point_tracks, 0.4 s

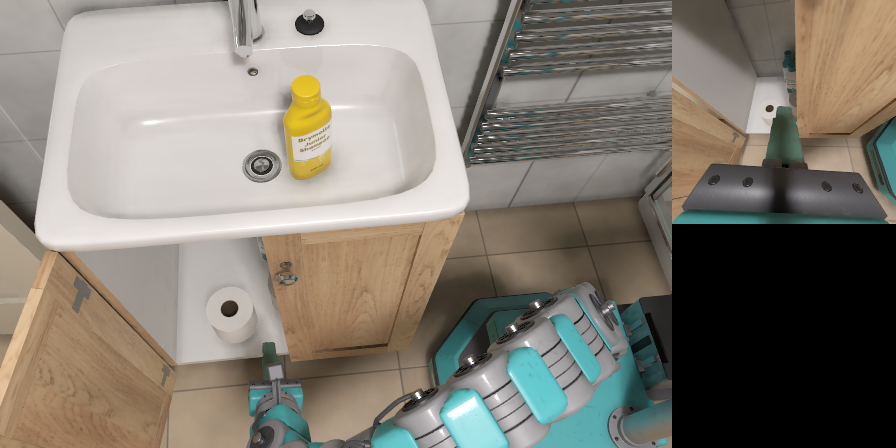R -116 219 1016, -18 -44 88, 98 1 21, 0. Camera 1420, 1 -47 -89
0: (274.4, 397.6, 0.910)
1: (262.3, 349.3, 1.014)
2: (273.8, 348.9, 1.018)

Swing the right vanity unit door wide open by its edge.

0: (250.5, 378.1, 0.980)
1: (258.4, 330.5, 1.085)
2: (269.6, 333.0, 1.085)
